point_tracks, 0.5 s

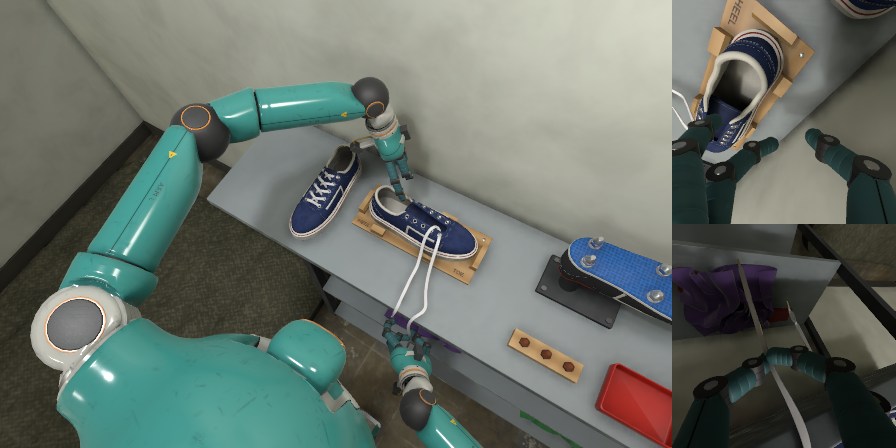R 167 259 961, 5 -36 93, -95 -31 -7, 14, tips 0 -17 146, 12 -8 134, -12 37 146. L 155 -127 910, 41 42 81, 1 -89 46, 55, tips 0 31 146, 12 -70 147, -12 -13 146. Base. Camera 1693, -10 -42 -90
0: (410.6, 365.6, 0.849)
1: (411.2, 332.9, 0.962)
2: (397.7, 328.8, 0.960)
3: (0.000, -0.017, 0.146)
4: (0.012, -0.008, 0.134)
5: (-0.012, 0.037, 0.146)
10: (387.2, 135.2, 0.813)
11: (402.0, 153.6, 0.927)
12: (404.2, 180.8, 0.893)
13: (0.000, 0.031, 0.146)
14: (0.012, -0.070, 0.147)
15: (-0.012, -0.013, 0.146)
base: (0.000, 0.000, 0.000)

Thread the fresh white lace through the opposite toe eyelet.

0: (410.6, 365.6, 0.849)
1: (411.0, 332.9, 0.962)
2: (397.9, 328.8, 0.960)
3: (0.000, -0.016, 0.146)
4: (0.012, -0.008, 0.133)
5: (-0.012, 0.038, 0.146)
10: (387.2, 135.2, 0.813)
11: (402.1, 155.3, 0.925)
12: (404.1, 179.0, 0.895)
13: (0.000, 0.019, 0.147)
14: (0.012, -0.072, 0.147)
15: (-0.012, -0.012, 0.146)
